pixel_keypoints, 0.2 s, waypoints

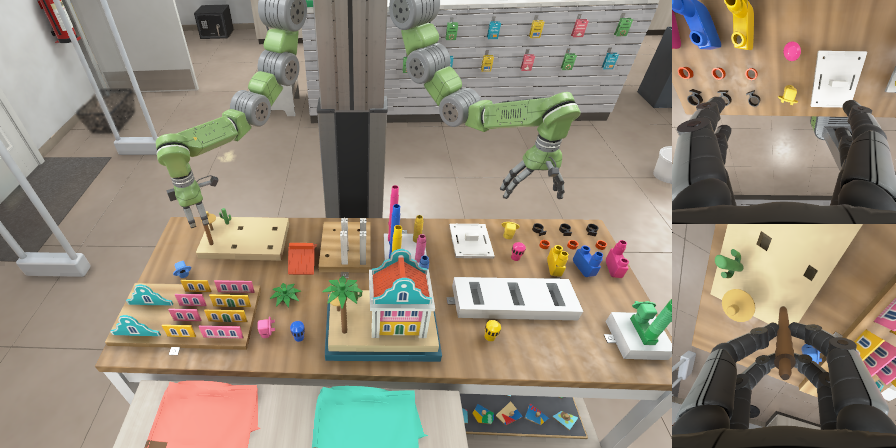R -418 -9 1291, 4 73 68, 45 59 -67, 8, tips 19 -11 146, 18 12 146, -18 5 144, -18 -6 143. L 563 -95 1225, 4 73 68, -100 -1 8, 126, tips 18 74 147, 18 -74 147, -18 -74 147, -18 74 147. Base. Camera 986, -4 -73 -68

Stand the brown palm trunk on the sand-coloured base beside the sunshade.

R351451504362494501363500506t500515493i500477489m500484492r500516492 L705397500 B500500500
